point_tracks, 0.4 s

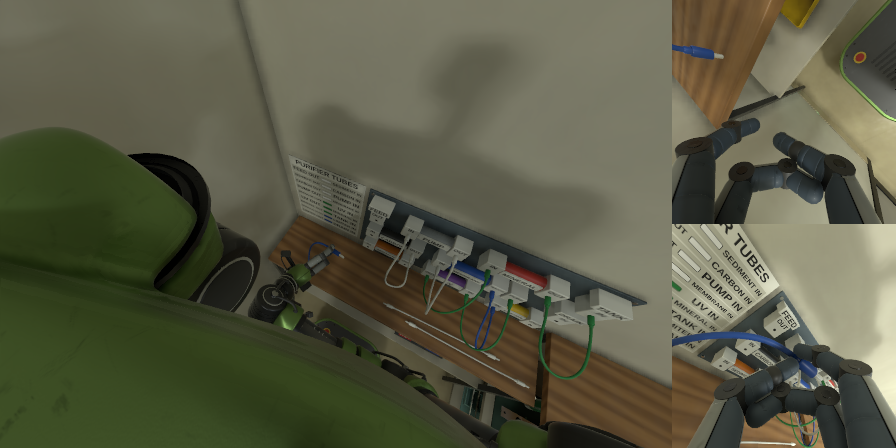R -18 84 678, 76 -53 39, 37 -14 -92, 0, tips 0 6 137, 12 19 146, -12 -20 98. L -185 344 913, -16 3 99, 8 100 -2, 0, tips 0 -3 139, 12 -34 146, -12 21 98. Base. Camera 1795, 0 -49 -87
0: (296.4, 275.2, 0.632)
1: (327.9, 250.8, 0.687)
2: (330.2, 250.6, 0.669)
3: (0.000, 0.006, 0.137)
4: (0.012, 0.019, 0.146)
5: (-0.012, -0.020, 0.098)
10: (288.3, 318.9, 0.795)
11: (289.8, 309.7, 0.913)
12: (289.5, 304.8, 0.913)
13: (0.000, -0.003, 0.139)
14: (0.012, -0.034, 0.146)
15: (-0.012, 0.021, 0.098)
base: (0.000, 0.000, 0.000)

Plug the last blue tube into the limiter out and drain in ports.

0: (296.9, 274.3, 0.633)
1: (328.2, 250.0, 0.689)
2: (330.5, 249.8, 0.670)
3: (0.000, 0.021, 0.125)
4: (0.012, -0.008, 0.134)
5: (-0.012, -0.022, 0.098)
10: (288.3, 318.9, 0.795)
11: (289.8, 309.8, 0.913)
12: (289.4, 304.9, 0.913)
13: (0.000, -0.004, 0.139)
15: (-0.012, 0.022, 0.098)
